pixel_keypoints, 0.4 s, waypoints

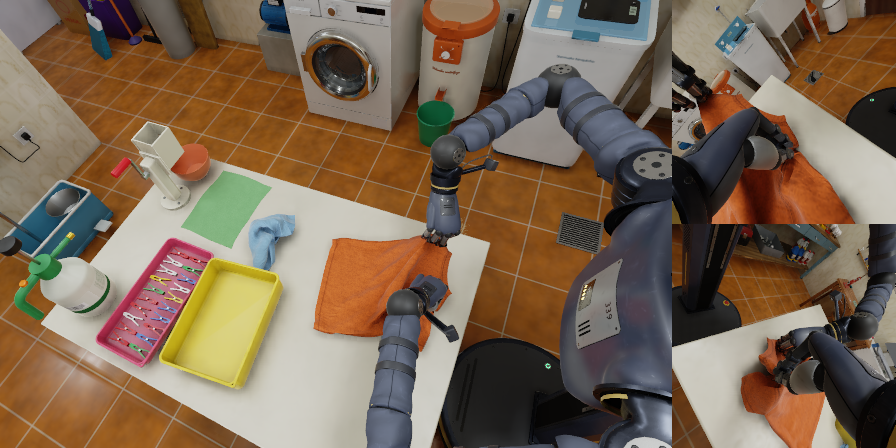R 255 30 965, -4 48 88, 8 88 -47, 0, tips 14 41 125, 22 48 125, 6 52 126, -13 47 122, -28 49 110. L 241 206 994, 12 52 84, -64 69 -34, 0, tips 15 -41 125, 21 -54 127, 3 -49 125, -12 -47 121, -28 -49 109. Base. Camera 1879, -12 -53 -84

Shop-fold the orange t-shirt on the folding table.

R619537537607561533610576529t506535481i496480490m499487493r500501500l500501500 L603631466597660469601650470t505463480i499524489m502508495r500500500l500499500
